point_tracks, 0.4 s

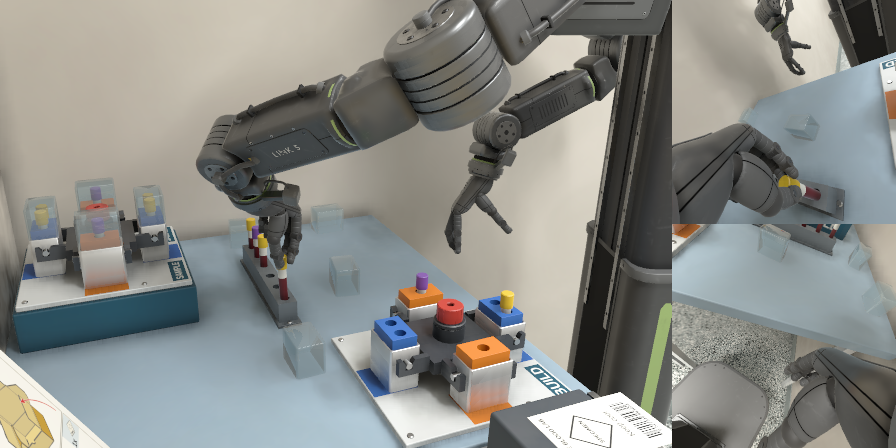R 272 27 1172, 39 91 12, -92 37 14, 81, tips 13 -10 103, 18 89 104, 3 90 105, -11 90 102, -24 88 86. L -74 48 894, 1 93 36, -41 33 -85, 8, tips 13 -26 104, 19 -44 105, 5 -49 105, -8 -34 52, -18 -33 47. Base. Camera 1287, 0 -93 -36
0: (457.3, 178.3, 1.158)
1: (506.5, 227.6, 1.165)
2: (455.3, 247.5, 1.179)
3: (0.013, -0.010, 0.103)
4: (0.018, 0.089, 0.104)
5: (0.003, 0.090, 0.105)
6: (-0.011, 0.090, 0.102)
7: (-0.024, 0.088, 0.086)
10: (280.1, 175.6, 0.851)
11: (278.7, 260.2, 0.882)
12: (288.0, 252.8, 0.906)
13: (0.013, -0.026, 0.104)
14: (0.019, -0.044, 0.105)
15: (0.005, -0.049, 0.105)
16: (-0.008, -0.034, 0.052)
17: (-0.018, -0.033, 0.047)
base: (0.000, 0.000, 0.000)

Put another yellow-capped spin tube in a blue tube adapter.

0: (457.4, 178.3, 1.158)
1: (506.6, 227.7, 1.165)
2: (455.3, 247.4, 1.179)
10: (314.5, 128.6, 0.812)
11: (312.1, 217.7, 0.847)
12: (320.0, 213.3, 0.863)
13: (0.014, -0.039, 0.101)
14: (0.018, -0.039, 0.104)
15: (0.005, -0.042, 0.102)
16: (-0.008, -0.033, 0.049)
17: (-0.017, -0.033, 0.044)
